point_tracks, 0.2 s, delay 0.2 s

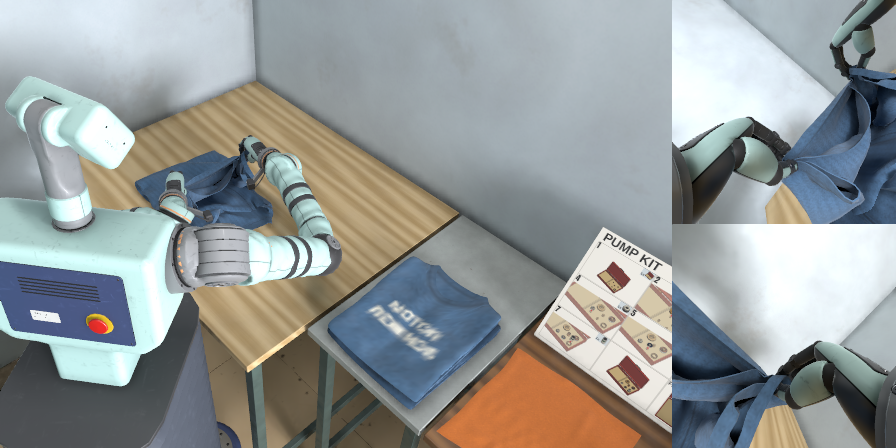R -248 -189 1659, -39 17 90, -39 -92 0, 0, tips 14 36 102, 18 48 105, 3 47 104. L -401 -92 1554, -18 11 98, 15 99 -9, 0, tips 14 -34 103, 18 -46 105, 4 -46 104. Base. Camera 1174, 5 -72 -69
0: (256.5, 141.1, 1.550)
1: (245.8, 157.2, 1.659)
2: (242.9, 150.5, 1.659)
3: (0.014, 0.036, 0.102)
4: (0.018, 0.048, 0.105)
5: (0.003, 0.047, 0.104)
10: (174.8, 178.6, 1.437)
11: (178.7, 191.0, 1.553)
12: (177.7, 183.4, 1.555)
13: (0.014, -0.034, 0.103)
14: (0.018, -0.046, 0.105)
15: (0.004, -0.046, 0.104)
base: (0.000, 0.000, 0.000)

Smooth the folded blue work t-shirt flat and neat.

0: (260.7, 150.2, 1.558)
1: (250.4, 167.2, 1.666)
2: (247.4, 160.6, 1.667)
3: (0.015, 0.049, 0.097)
4: (0.017, 0.036, 0.100)
5: (0.003, 0.043, 0.102)
10: (180.1, 187.8, 1.445)
11: (183.9, 201.3, 1.560)
12: (182.9, 193.7, 1.563)
13: (0.015, -0.050, 0.096)
14: (0.017, -0.034, 0.100)
15: (0.004, -0.042, 0.102)
